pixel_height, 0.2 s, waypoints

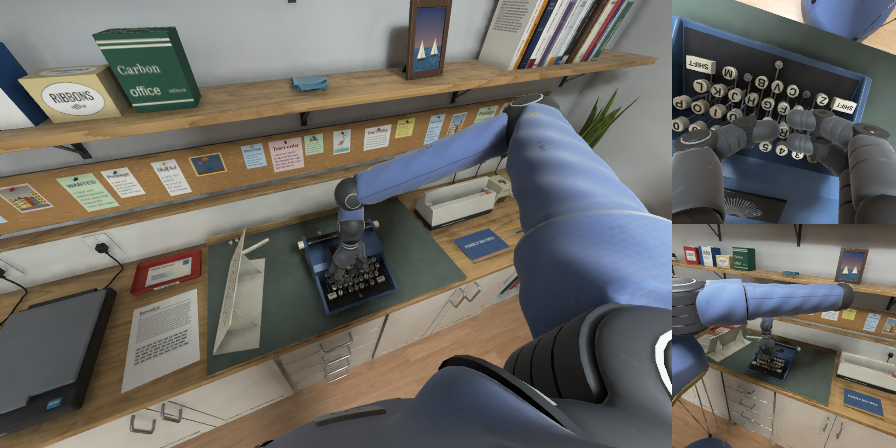R 43 744 473, 0 100 0, -84 0 -54, 7, tips 0 -16 158, 15 12 159, -15 14 160. Base. Head -20 45. Camera 845, 0 71 70, 100 0 0

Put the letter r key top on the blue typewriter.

R347275099500500500493t500502499i500500500m500496498 B500500500 E500500
